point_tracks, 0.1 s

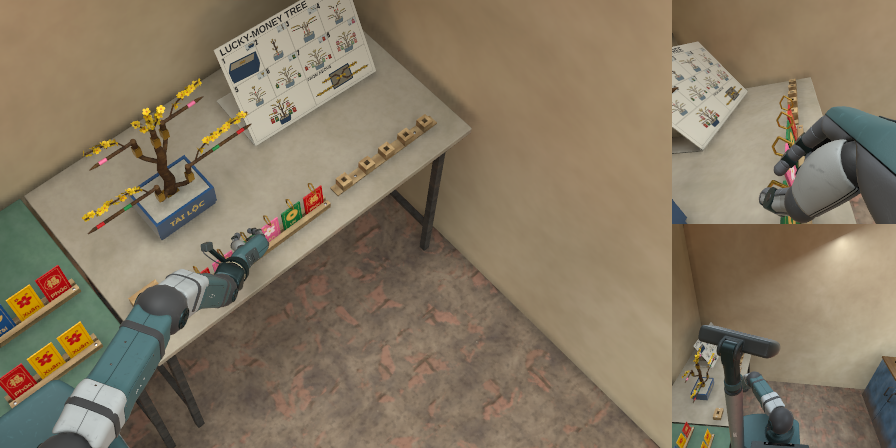R -223 25 2318, -31 -34 89, 92 -36 19, 8, tips 16 30 124, 16 63 126, 6 43 74. Base. Camera 2172, -1 -48 -88
0: (255.3, 251.1, 2.212)
1: (238.2, 235.3, 2.316)
2: (248.9, 231.2, 2.321)
3: (0.016, 0.030, 0.124)
4: (0.016, 0.063, 0.126)
5: (0.006, 0.043, 0.074)
base: (0.000, 0.000, 0.000)

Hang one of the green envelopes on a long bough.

0: (255.2, 251.1, 2.212)
1: (239.2, 234.8, 2.317)
2: (247.7, 231.5, 2.321)
3: (0.015, 0.034, 0.124)
4: (0.016, 0.057, 0.126)
